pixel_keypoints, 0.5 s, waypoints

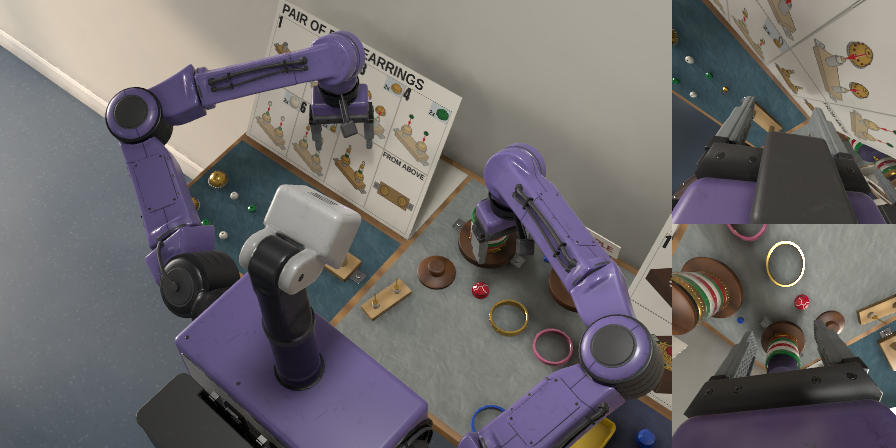R 285 36 1553, 7 55 83, -94 32 -13, 80. L 14 -152 1643, 6 56 83, 100 -3 -6, 80. Base. Camera 1445, -7 -56 -83

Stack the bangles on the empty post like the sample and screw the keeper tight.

R679564504699603503646632503 L503306500 B500500500
